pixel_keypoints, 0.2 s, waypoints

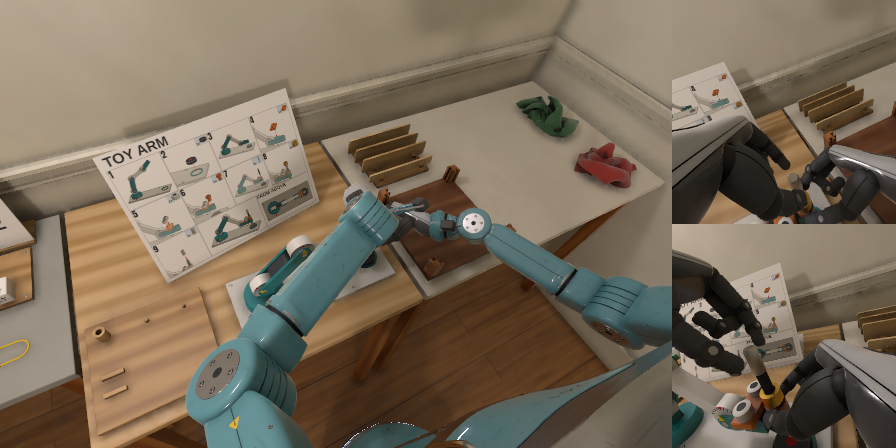R 78 27 827, -83 55 15, -41 -75 51, 11, tips 14 28 125, 15 64 126, 7 45 62. L 74 -14 762, 31 39 87, 46 74 -50, 17, tips 15 -24 124, 15 -69 125, 7 -44 73. Base. Camera 771, 7 -59 -81

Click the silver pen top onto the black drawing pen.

R578473500535521503531511496t501509498i501491497m500500500 L516445454538499458527476463t500500500i500500500m500500502 B500500500
